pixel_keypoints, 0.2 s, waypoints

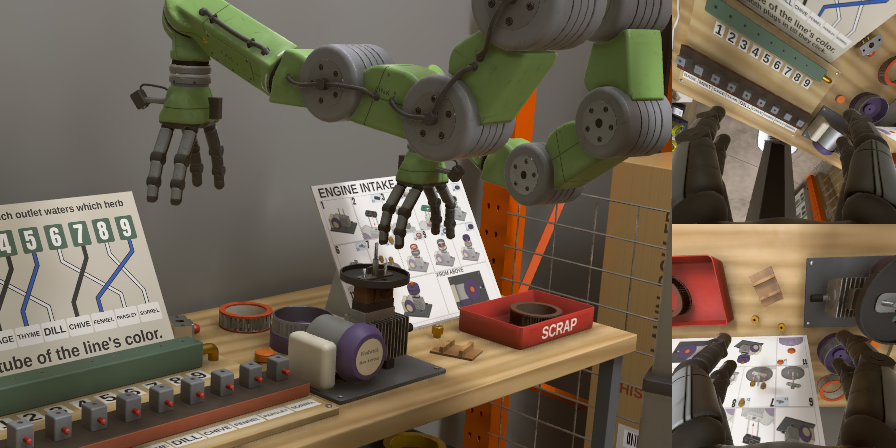R 145 18 1979, -5 97 22, -72 11 -68, 118, tips 18 -67 147, 18 67 147, -18 67 147, -18 -68 147. L -218 -54 1638, -5 98 21, 31 -18 93, 126, tips 18 74 147, 18 -74 147, -18 -74 147, -18 74 147. Base. Camera 635, 5 -98 -21

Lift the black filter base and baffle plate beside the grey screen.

R574393477597490478541503475t500499500i500502500m500502500r500498500 L354321500372433500329455500 B500500500
